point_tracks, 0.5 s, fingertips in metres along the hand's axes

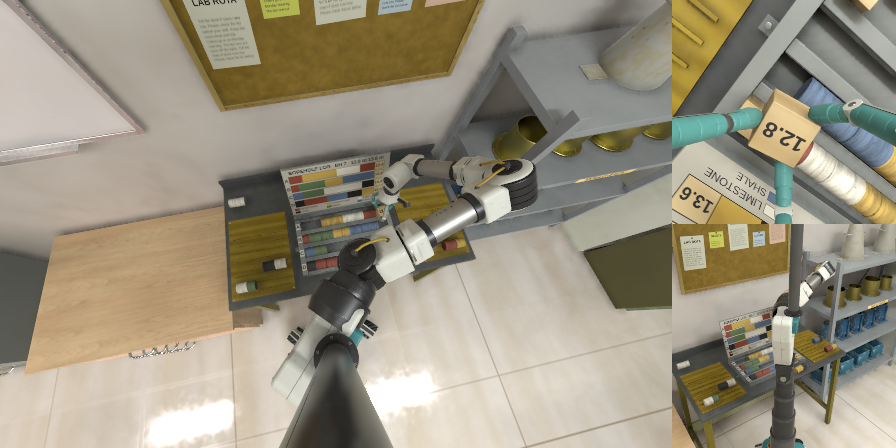R 212 -58 1144, 2 36 93, -93 34 -11, 43, tips 0 -26 198, 26 14 199, -25 14 199. Base. Head -57 68. Camera 1183, 0 -37 -93
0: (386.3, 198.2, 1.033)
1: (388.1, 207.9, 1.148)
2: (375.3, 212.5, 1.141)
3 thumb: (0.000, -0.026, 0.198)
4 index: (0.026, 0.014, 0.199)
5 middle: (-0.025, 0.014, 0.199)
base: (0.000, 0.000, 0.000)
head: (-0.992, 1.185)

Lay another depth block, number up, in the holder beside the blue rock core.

0: (390.1, 205.0, 1.057)
1: (390.0, 215.3, 1.170)
2: (379.9, 217.3, 1.166)
3 thumb: (0.000, -0.020, 0.197)
4 index: (0.011, 0.009, 0.196)
5 middle: (-0.012, 0.009, 0.196)
